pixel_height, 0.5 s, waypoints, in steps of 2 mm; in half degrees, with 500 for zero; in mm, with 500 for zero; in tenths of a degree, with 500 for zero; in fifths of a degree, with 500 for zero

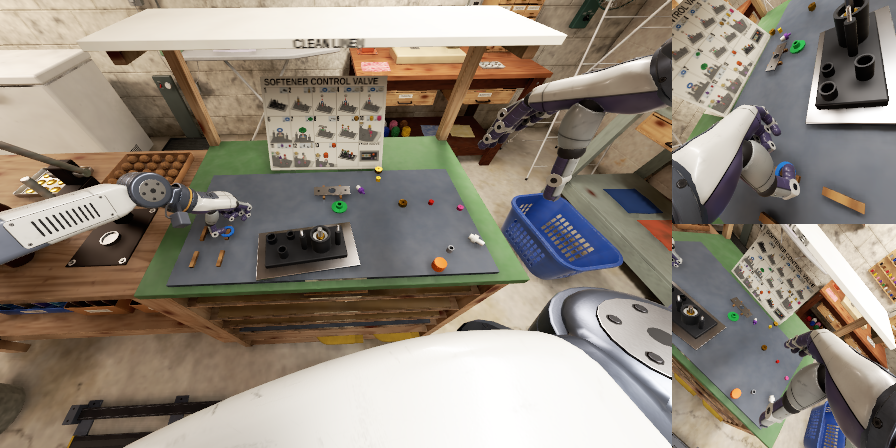R 256 199 260, 0 100 0, -31 0 95, 96, tips 15 -12 123, 21 106 124, 4 106 125, -13 107 122, -28 104 102. L -282 503 374, 4 100 -5, -72 0 -70, 29, tips 16 -16 107, 16 -77 108, 6 -43 74, -10 -40 66, -21 -39 60. Base. Head -18 53. Camera 1395, 0 79 61, 100 0 0

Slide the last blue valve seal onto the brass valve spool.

R517163598 L225228436505502505500t500501500i500500500m500500500r500500500l500500500
